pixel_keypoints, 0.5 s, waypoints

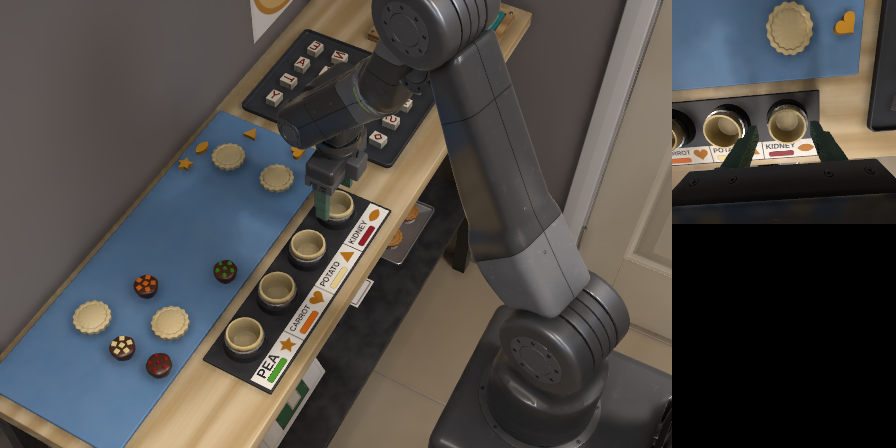R -2 -45 1508, -3 60 80, 48 -69 53, 66. Base. Camera 1226, 0 -61 -79

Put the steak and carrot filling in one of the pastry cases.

R439406476429504480451460474 B499500500
